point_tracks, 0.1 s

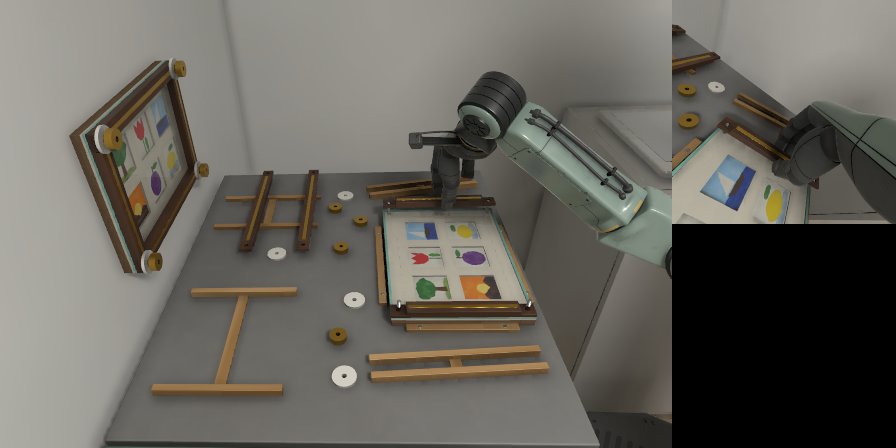R 203 -51 873, 3 79 61, 4 -61 79, 17, tips 19 38 149, 31 74 150, 8 75 150, -14 51 67. Base. Camera 1306, -4 -81 -58
0: (452.2, 136.5, 0.800)
1: (446.1, 200.9, 0.858)
2: (443.2, 189.7, 0.887)
3: (0.019, 0.038, 0.149)
4: (0.031, 0.074, 0.150)
5: (0.008, 0.075, 0.150)
6: (-0.014, 0.051, 0.067)
base: (0.000, 0.000, 0.000)

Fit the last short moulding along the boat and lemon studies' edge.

0: (451.8, 139.8, 0.804)
1: (445.2, 201.4, 0.867)
2: (443.5, 194.7, 0.885)
3: (0.021, 0.053, 0.144)
4: (0.030, 0.067, 0.148)
5: (0.007, 0.067, 0.147)
